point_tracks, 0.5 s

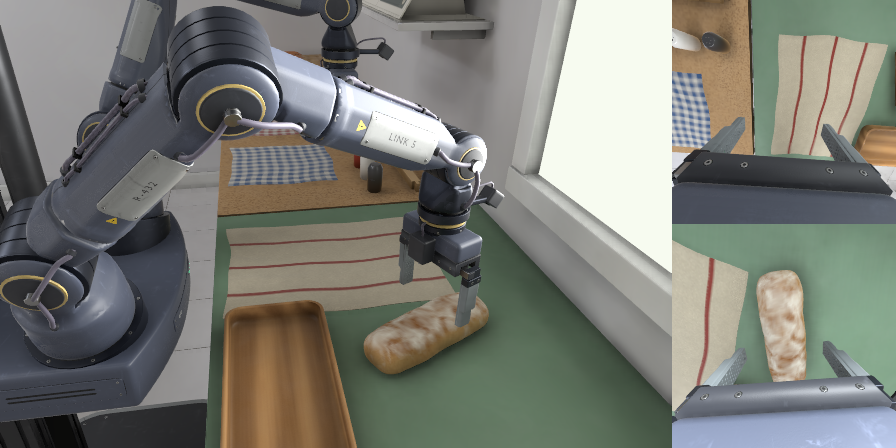R 144 106 750, -1 87 49, 55 41 -73, 110. L 7 -186 988, -1 88 48, 16 48 -86, 110. Base. Camera 538, 1 -88 -48
0: (440.6, 223.9, 0.692)
1: (403.5, 273.3, 0.797)
2: (464.3, 318.0, 0.703)
10: (339.2, 65.2, 0.930)
11: (344.3, 139.2, 0.932)
12: (333.1, 118.2, 1.044)
base: (0.000, 0.000, 0.000)

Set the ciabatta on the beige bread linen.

0: (439.2, 235.0, 0.701)
1: (402.7, 282.4, 0.807)
2: (462.6, 327.7, 0.713)
10: (339.1, 65.3, 0.930)
11: (344.3, 139.2, 0.932)
12: (333.0, 118.2, 1.044)
